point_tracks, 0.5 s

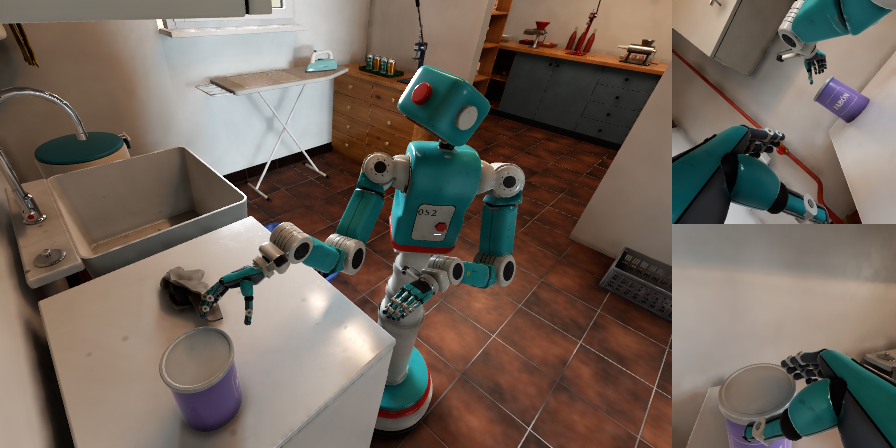R -175 147 536, -13 93 -35, -97 -20 -15, 58, tips 10 -3 82, 14 64 83, 3 65 83, -8 65 80, -19 65 69. L 114 180 667, -59 81 -5, 44 37 82, 63, tips 10 8 81, 14 -69 82, 3 -70 83, -8 -70 80, -19 -69 68. Camera 620, 5 -81 -59
0: (242.8, 243.8, 0.578)
1: (250.0, 319.0, 0.542)
2: (200.5, 311.4, 0.530)
3: (0.010, -0.003, 0.082)
4: (0.014, 0.064, 0.083)
5: (0.003, 0.065, 0.083)
6: (-0.008, 0.065, 0.080)
7: (-0.019, 0.065, 0.069)
10: (427.2, 264.5, 0.673)
11: (398.5, 316.7, 0.701)
12: (386.0, 310.5, 0.633)
13: (0.010, 0.008, 0.081)
14: (0.014, -0.069, 0.082)
15: (0.003, -0.070, 0.083)
16: (-0.008, -0.070, 0.080)
17: (-0.019, -0.069, 0.068)

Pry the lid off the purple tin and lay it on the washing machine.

0: (212.8, 270.2, 0.539)
1: (218.0, 353.0, 0.503)
2: (163.9, 345.4, 0.491)
7: (-0.019, 0.065, 0.070)
10: (427.2, 264.5, 0.673)
11: (398.6, 316.6, 0.701)
12: (386.1, 310.4, 0.633)
